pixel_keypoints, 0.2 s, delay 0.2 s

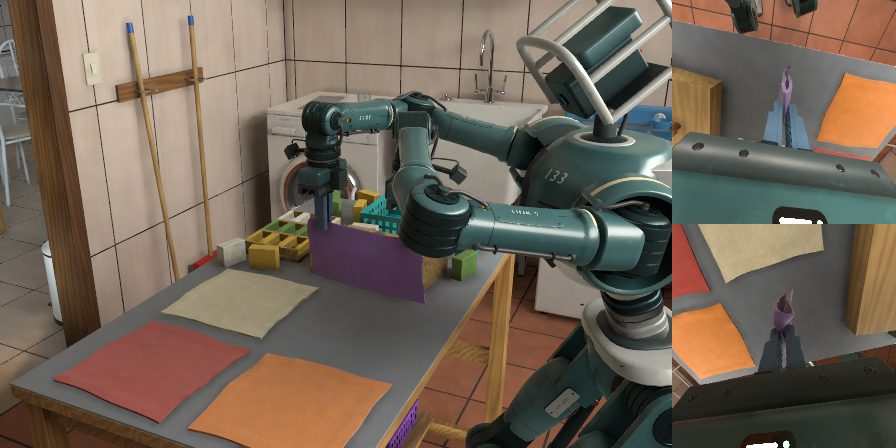R -23 -2 1366, 1 93 36, 49 -32 81, 7. L 137 29 1282, 2 94 35, -49 31 -81, 6. Base. Camera 693, -1 -94 -35

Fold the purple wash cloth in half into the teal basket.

R486395495483487493492480497 L574414494569512492576503496
